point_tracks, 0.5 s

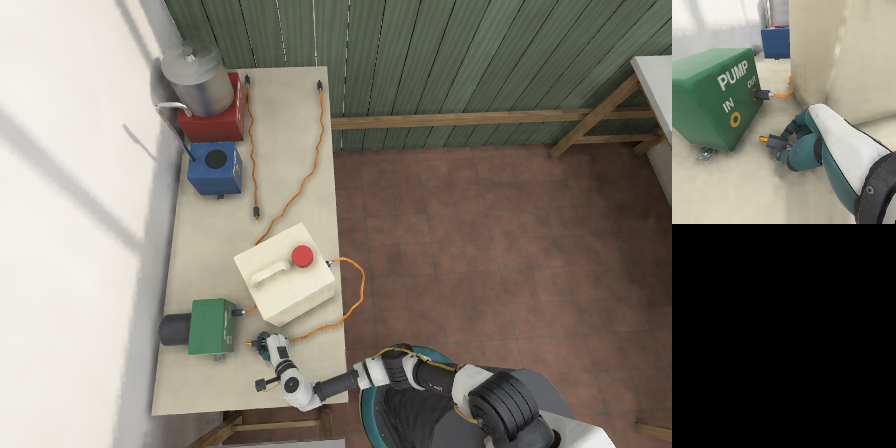R -252 398 1106, -67 17 72, 3 -97 25, 4, tips 15 37 124, 15 67 125, 6 45 62, -10 43 56, -22 42 51. Base. Camera 2021, 2 -36 -93
0: (278.6, 347.3, 1.020)
1: (258.3, 347.6, 1.103)
2: (258.9, 340.0, 1.109)
3: (0.015, 0.037, 0.124)
4: (0.015, 0.067, 0.125)
5: (0.006, 0.045, 0.062)
6: (-0.010, 0.043, 0.056)
7: (-0.022, 0.042, 0.051)
base: (0.000, 0.000, 0.000)

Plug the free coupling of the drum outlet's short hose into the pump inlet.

0: (270.4, 343.2, 0.999)
1: (250.2, 341.0, 1.084)
2: (250.7, 334.5, 1.088)
3: (0.017, 0.049, 0.120)
4: (0.017, 0.056, 0.122)
5: (0.006, 0.045, 0.063)
6: (-0.010, 0.044, 0.055)
7: (-0.021, 0.041, 0.052)
